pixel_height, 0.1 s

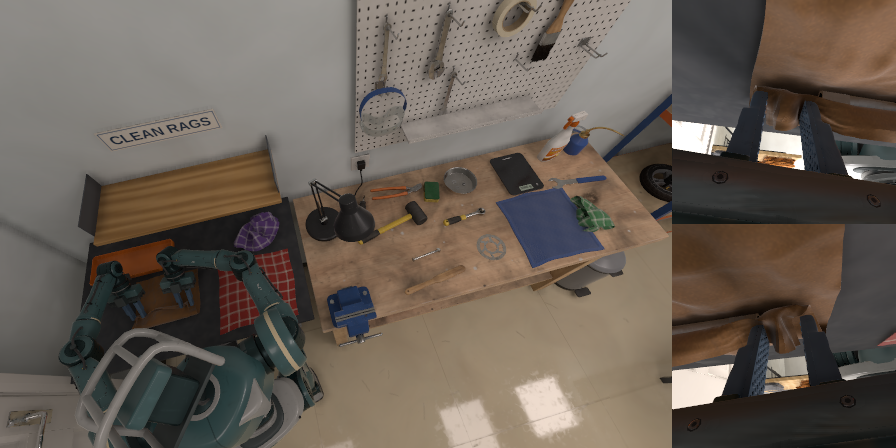R -632 1189 303, 9 78 -62, 97 8 24, 28. L -809 1188 258, 20 78 -59, 97 -6 24, 28. Base. Camera 1218, -4 88 47, 100 4 0

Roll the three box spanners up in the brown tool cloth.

R186301032502500500500 L136314032501500500500 B500500500
